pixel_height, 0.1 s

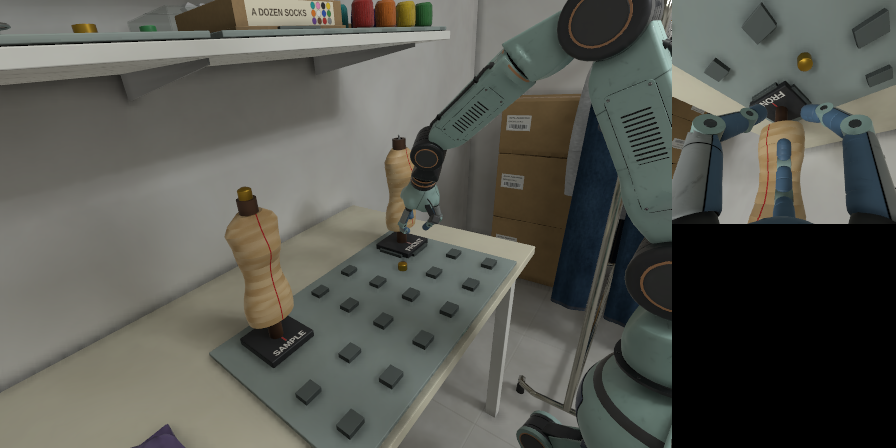R 171 415 866, -5 90 43, -93 -20 30, 43, tips 0 -29 147, 26 15 147, -26 15 147. Base. Camera 569, -4 41 91, 99 10 0

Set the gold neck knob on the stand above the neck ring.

R406237108502508502499t500501500i500500501m500500500 B500500500
